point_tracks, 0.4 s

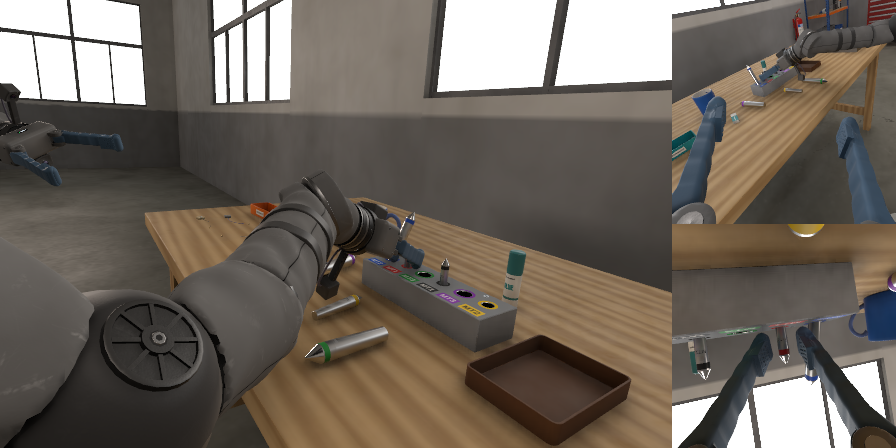R 118 53 683, 57 28 77, -75 -20 63, 28. L -449 -119 718, 94 24 -25, -34 56 -76, 124. Camera 286, 5 -97 -25
0: (368.0, 235.8, 0.591)
1: (416.1, 257.4, 0.668)
2: (391.9, 250.3, 0.698)
10: (35.1, 144.2, 0.747)
11: (49.9, 175.7, 0.663)
12: (115.6, 141.0, 0.772)

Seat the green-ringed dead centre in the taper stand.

0: (359.1, 233.8, 0.570)
1: (413.3, 258.6, 0.642)
2: (381.6, 249.0, 0.681)
